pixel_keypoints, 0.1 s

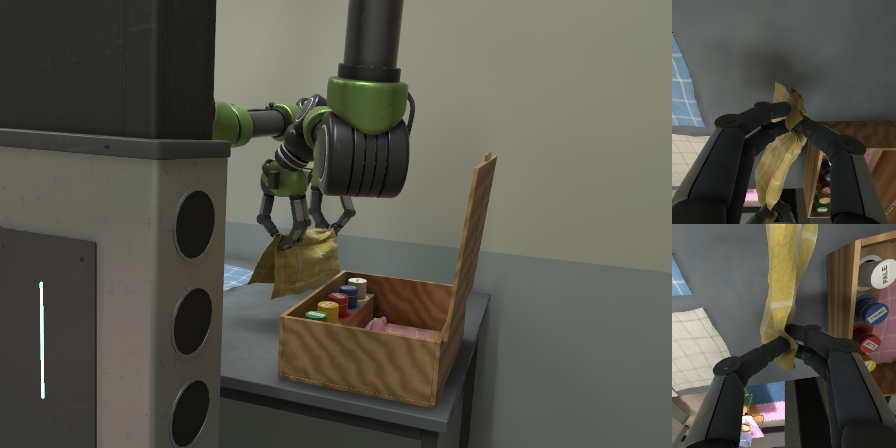R -101 32 1134, -5 98 18, 90 12 -41, 0, tips 0 -2 140, 12 9 145, -12 10 145. L -16 11 1297, -4 98 18, 91 12 -41, 0, tips 0 13 142, 12 -1 142, -12 3 145. Base. Camera 1200, 5 -98 -18

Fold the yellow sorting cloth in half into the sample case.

R449403490442499490452501490t500513493i500486494m500487494 L495398493497484494488482494t500484492i500506497m500516491 B500500500
